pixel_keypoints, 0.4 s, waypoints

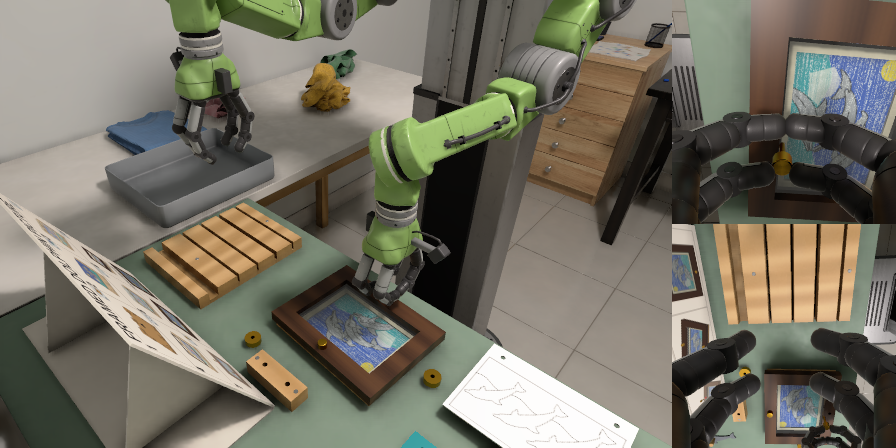R -193 -126 781, 0 81 58, 69 -42 59, 38, tips 18 -27 146, 18 27 146, -18 27 146, -18 -27 147. L 85 111 779, -1 82 57, -68 41 -60, 0, tips 19 7 130, 18 -6 130, -18 -14 130, -18 12 130. Base. Camera 610, 0 -82 -58

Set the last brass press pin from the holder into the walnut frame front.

R370275500t500500500i500500500m500500500r500500500 L565510517556601516563592516t500499499i500503498m500502499r500499499 B500500500
